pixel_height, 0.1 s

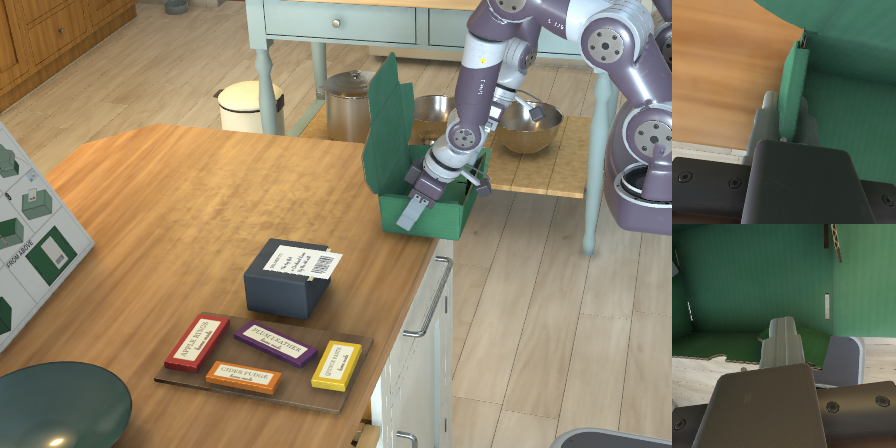R 215 907 1751, -40 90 -19, 20 29 94, 0. L 83 950 1599, -46 88 15, 30 0 95, 13. Base. Camera 983, -3 51 86, 100 5 0

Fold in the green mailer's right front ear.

R484134110503501507500 L406218032500500500494 B500500500
